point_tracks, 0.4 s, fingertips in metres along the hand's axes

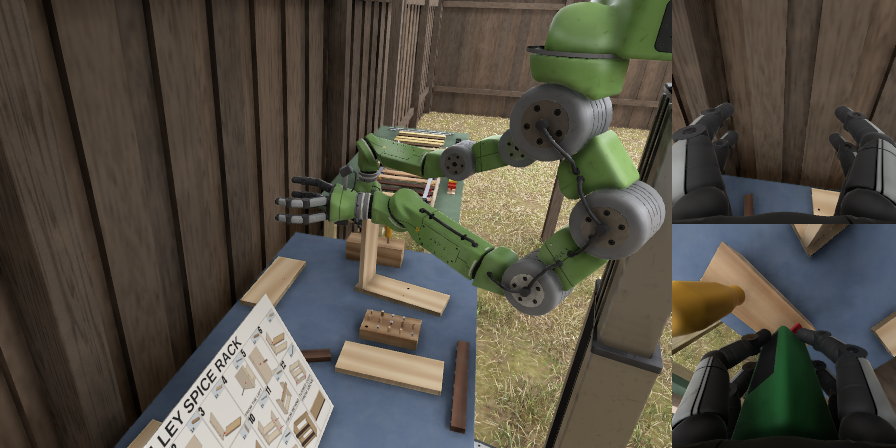R 97 -11 1527, -4 89 45, -88 18 -43, 27, tips 18 -21 147, 18 22 146, -18 22 147, -18 -22 146. L -102 -58 1006, -98 -12 13, 17 -43 89, 113, tips 18 65 146, 18 -64 147, -18 -64 147, -18 65 147. Base. Camera 790, 3 -90 -43
0: (366.1, 186.7, 1.473)
1: (369.8, 218.6, 1.537)
2: (357.7, 221.1, 1.517)
3 thumb: (0.018, -0.021, 0.147)
4 index: (0.018, 0.022, 0.146)
5 middle: (-0.018, 0.022, 0.147)
6 ring: (-0.018, -0.022, 0.146)
10: (342.2, 202.8, 0.991)
11: (296.2, 186.2, 1.065)
12: (280.7, 209.0, 0.947)
13 thumb: (0.018, 0.065, 0.146)
14 index: (0.018, -0.064, 0.147)
15 middle: (-0.018, -0.064, 0.147)
16 ring: (-0.018, 0.065, 0.147)
base: (0.000, 0.000, 0.000)

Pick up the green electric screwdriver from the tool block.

0: (366.3, 184.9, 1.472)
1: (366.9, 217.5, 1.530)
2: (360.9, 218.8, 1.520)
3 thumb: (0.019, 0.012, 0.130)
4 index: (0.018, -0.022, 0.121)
5 middle: (-0.018, -0.023, 0.120)
6 ring: (-0.018, 0.021, 0.121)
10: (341.5, 201.0, 0.990)
11: (294.6, 184.9, 1.062)
12: (280.2, 207.6, 0.944)
13 thumb: (0.018, 0.065, 0.147)
